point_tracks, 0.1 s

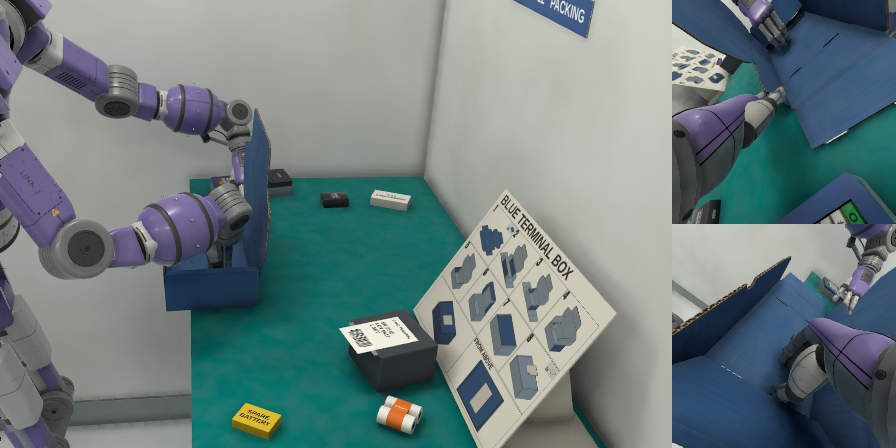R -243 106 1562, -5 91 42, -23 -41 88, 34, tips 15 21 124, 21 69 125, 4 72 125, -12 73 121. L -213 -41 1866, 9 87 49, -28 -45 85, 29, tips 56 -104 74, 27 -143 97, 4 -153 102, -18 -145 98. Base. Camera 1646, 6 -89 -45
0: (214.6, 221.4, 1.513)
1: (216.8, 281.6, 1.539)
2: (214.3, 268.9, 1.586)
3: (0.015, 0.021, 0.124)
4: (0.021, 0.069, 0.125)
5: (0.004, 0.072, 0.125)
6: (-0.012, 0.073, 0.121)
10: (240.0, 161.1, 1.807)
11: (245.4, 201.6, 1.887)
12: (249.1, 210.4, 1.845)
13: (0.056, -0.104, 0.074)
14: (0.027, -0.143, 0.097)
15: (0.004, -0.153, 0.102)
16: (-0.018, -0.145, 0.098)
base: (0.000, 0.000, 0.000)

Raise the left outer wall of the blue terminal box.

0: (214.3, 224.7, 1.516)
1: (216.7, 285.6, 1.537)
2: (213.9, 271.9, 1.590)
3: (0.015, 0.021, 0.125)
4: (0.020, 0.079, 0.126)
5: (0.004, 0.074, 0.126)
6: (-0.012, 0.072, 0.121)
10: (240.4, 161.1, 1.808)
11: (245.8, 201.6, 1.887)
12: (249.5, 210.4, 1.845)
